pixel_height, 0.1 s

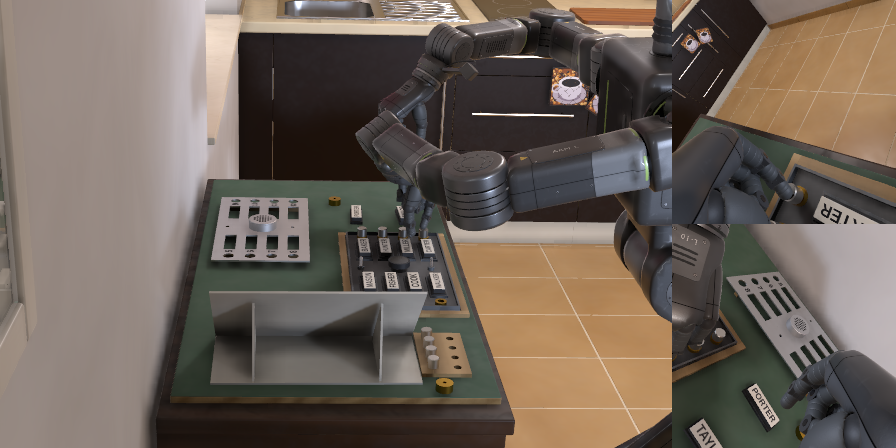R 142 659 2063, -1 100 0, -89 -1 -46, 35, tips 15 12 125, 15 81 126, 6 44 74, -10 40 66, -21 39 59. L 169 748 1899, 2 100 3, -58 3 -82, 14, tips 15 -25 125, 15 -65 125, 6 -44 74, -10 -41 66, -21 -39 59. Base. Camera 804, 1 37 93, 100 -3 0

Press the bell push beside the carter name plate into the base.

R399150145500500500500t500499500i500500500m500500500r500500500l500500500 L415235035497499502506t500500500i498488502m500500500r500500500l500500500 B500500500
